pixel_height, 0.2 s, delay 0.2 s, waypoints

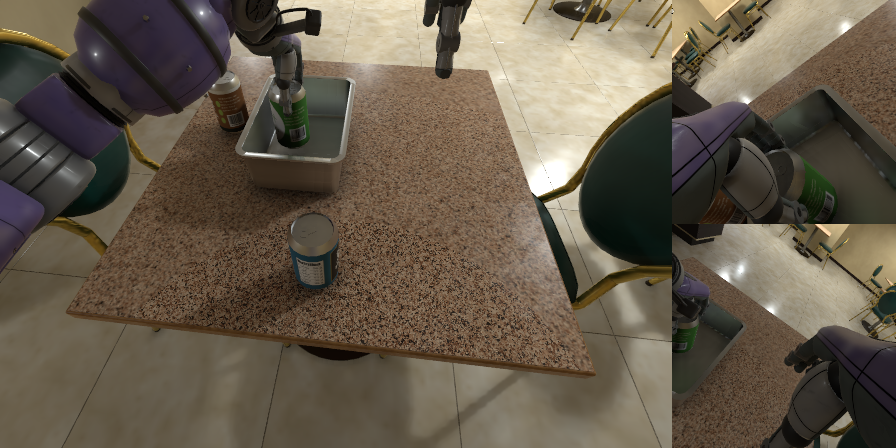R 109 142 350, 0 100 0, 11 0 99, 96, tips 15 -12 123, 21 106 124, 4 106 125, -13 107 122. L -80 308 513, 0 100 0, -11 0 -99, 54, tips 15 -12 125, 21 -79 125, 4 -83 126, -13 -77 121. Camera 428, 0 80 59, 100 0 0

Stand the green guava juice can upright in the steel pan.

R439036286 L292105103500500500486t500470494i499517497m500512497r500505499
